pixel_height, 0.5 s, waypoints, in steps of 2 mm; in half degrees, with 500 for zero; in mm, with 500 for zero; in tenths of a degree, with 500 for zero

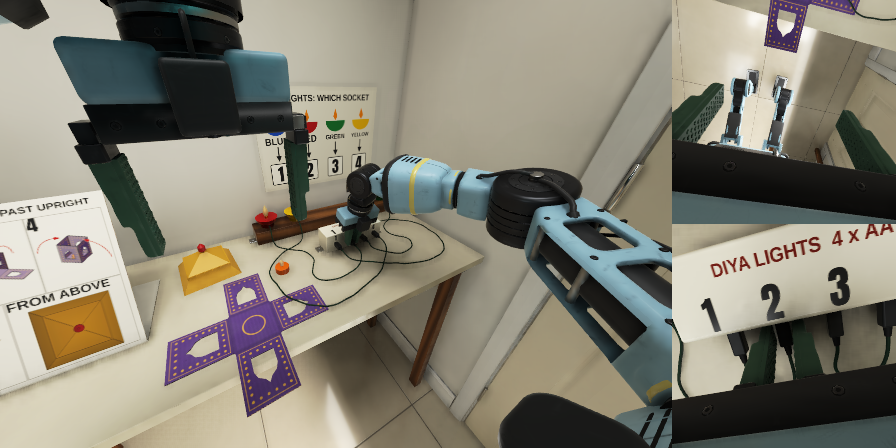R 48 384 566, -11 97 22, 88 0 47, 17. L -91 98 175, 0 100 0, 88 0 48, 110. Base. Camera 1202, 0 50 86, 100 0 0

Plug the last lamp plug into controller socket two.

R351235415501499500517 L233219552500500500500 B500500500
